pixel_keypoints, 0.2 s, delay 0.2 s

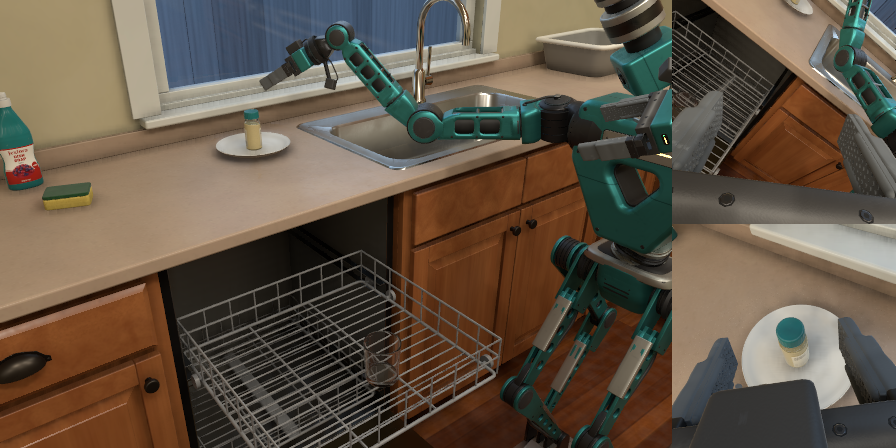R -160 -368 1490, -82 39 43, 24 -44 87, 85. L 412 -144 916, -64 4 76, 55 -66 50, 94. Camera 859, -3 -90 -45

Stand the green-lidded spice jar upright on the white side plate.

done
